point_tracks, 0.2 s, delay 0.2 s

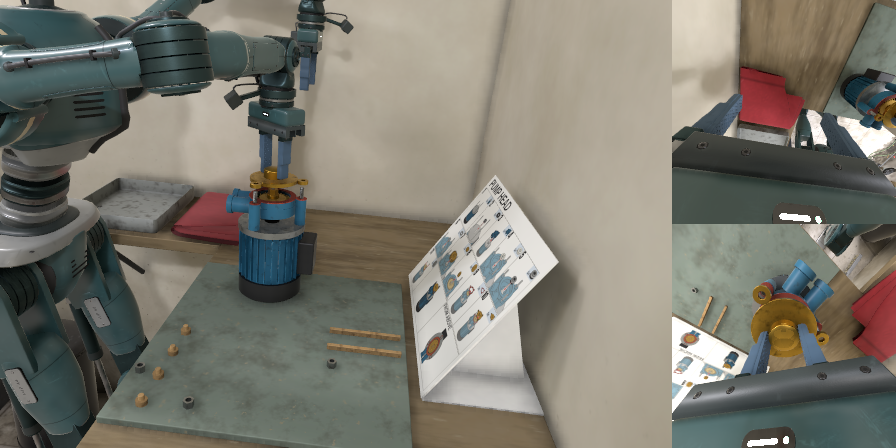R -118 -105 982, -8 92 38, -71 -32 63, 39. L -68 -343 1244, -8 92 38, -8 37 -93, 110. Base. Camera 553, 8 -92 -38
0: (275.5, 104.7, 0.936)
1: (283.4, 172.1, 0.963)
2: (263.6, 164.3, 1.000)
10: (309.9, 28.3, 1.199)
11: (303.0, 84.4, 1.184)
12: (310.2, 78.2, 1.304)
base: (0.000, 0.000, 0.000)

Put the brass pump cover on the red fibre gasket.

0: (274.3, 109.1, 0.938)
1: (281.6, 175.7, 0.968)
2: (264.4, 169.0, 1.000)
10: (309.8, 28.2, 1.199)
11: (302.9, 84.3, 1.184)
12: (310.1, 78.1, 1.304)
